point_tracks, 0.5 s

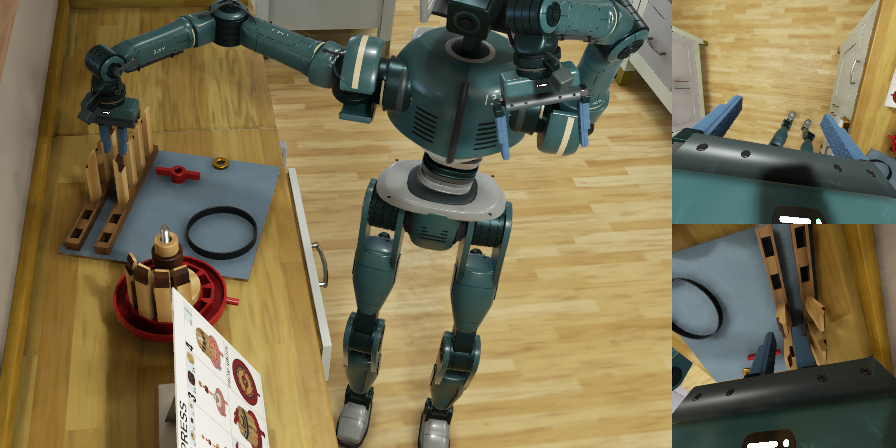R -478 -166 1827, -8 74 66, -99 -14 5, 24. L 325 -125 1317, 19 86 47, -98 16 11, 110. Base. Camera 2239, 7 -74 -67
0: (108.6, 99.7, 1.748)
1: (124.2, 147.7, 1.826)
2: (104.3, 144.9, 1.828)
10: (537.1, 70.2, 1.261)
11: (501.3, 150.1, 1.324)
12: (585.4, 136.0, 1.310)
base: (0.000, 0.000, 0.000)

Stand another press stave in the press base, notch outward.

0: (109.0, 107.4, 1.760)
1: (124.8, 154.4, 1.839)
2: (105.1, 151.8, 1.841)
10: (536.9, 70.3, 1.261)
11: (501.2, 150.1, 1.324)
12: (585.2, 136.1, 1.310)
